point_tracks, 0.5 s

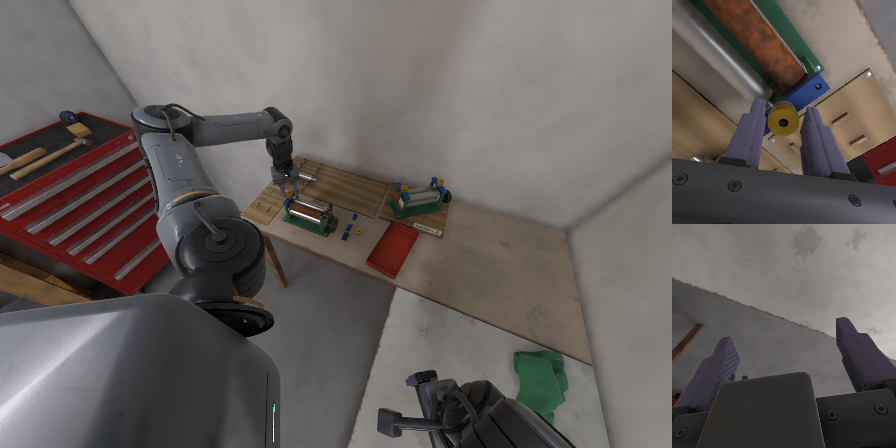R 154 335 386, 0 61 79, 15 78 -61, 94. L -184 -124 890, 0 61 79, -97 20 -16, 35. Base. Head 82 52. Camera 753, 0 -61 -79
0: (453.7, 423.9, 0.291)
1: (412.8, 377.5, 0.421)
2: (438.7, 464.7, 0.351)
10: (283.3, 167.4, 0.795)
11: (281.9, 193.1, 0.886)
12: (295.6, 190.6, 0.894)
base: (0.000, 0.000, 0.000)
head: (1.426, 0.912)

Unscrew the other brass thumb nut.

0: (453.6, 423.9, 0.291)
1: (412.7, 377.5, 0.421)
2: (438.6, 464.7, 0.352)
10: (283.3, 167.3, 0.796)
11: (282.2, 190.6, 0.894)
12: (295.3, 193.0, 0.886)
head: (1.424, 0.912)
